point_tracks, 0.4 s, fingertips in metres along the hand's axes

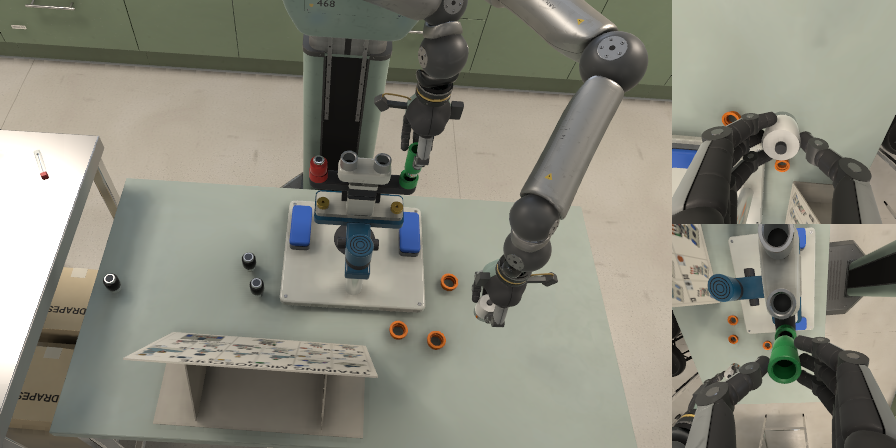R 156 -136 1081, -5 57 82, 4 -82 57, 30, tips 0 -24 144, 23 20 146, 0 24 147, -23 21 146. L 310 167 1148, -5 53 84, -3 84 -53, 35, tips 0 25 145, 23 -17 145, 0 -28 147, -23 -17 145. Base. Camera 1182, 5 -54 -84
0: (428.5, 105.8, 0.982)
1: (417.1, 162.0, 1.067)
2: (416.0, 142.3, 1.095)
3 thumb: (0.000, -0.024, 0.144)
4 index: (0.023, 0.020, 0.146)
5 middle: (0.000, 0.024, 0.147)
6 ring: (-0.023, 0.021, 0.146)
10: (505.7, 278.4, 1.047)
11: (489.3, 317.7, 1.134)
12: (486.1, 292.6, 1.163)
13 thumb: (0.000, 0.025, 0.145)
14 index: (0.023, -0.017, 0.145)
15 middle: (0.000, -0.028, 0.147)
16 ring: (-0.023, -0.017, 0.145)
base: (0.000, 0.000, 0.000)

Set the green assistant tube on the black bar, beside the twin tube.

0: (426.8, 105.4, 0.982)
1: (415.4, 158.6, 1.071)
2: (414.6, 144.7, 1.091)
3 thumb: (0.000, -0.021, 0.144)
5 middle: (0.000, 0.017, 0.145)
10: (505.5, 278.4, 1.047)
11: (488.7, 314.3, 1.137)
12: (486.3, 295.9, 1.159)
13 thumb: (0.000, 0.011, 0.141)
14 index: (0.023, -0.014, 0.144)
15 middle: (0.000, -0.010, 0.141)
16 ring: (-0.023, -0.016, 0.144)
